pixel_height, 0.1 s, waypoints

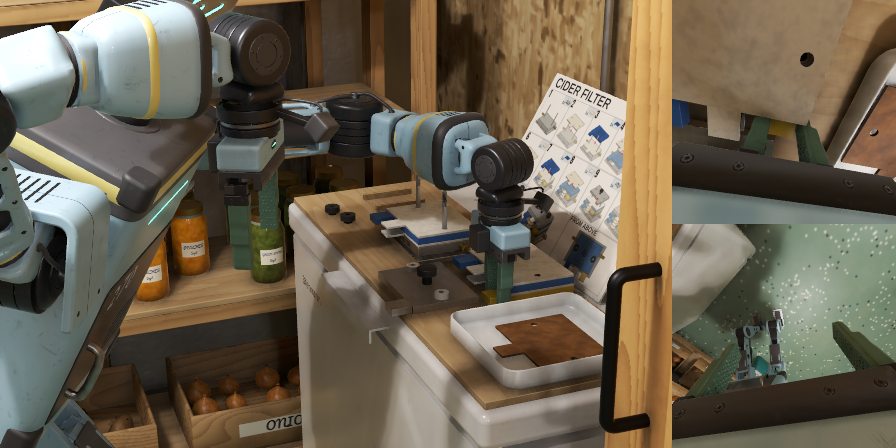R -100 446 1144, 0 100 0, -17 0 -99, 110. L 230 721 1586, -1 100 0, 32 1 -95, 29. Base. Camera 748, -1 35 94, 100 3 0

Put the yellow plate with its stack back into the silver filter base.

R256236302 L493248096500499500471 B500501501
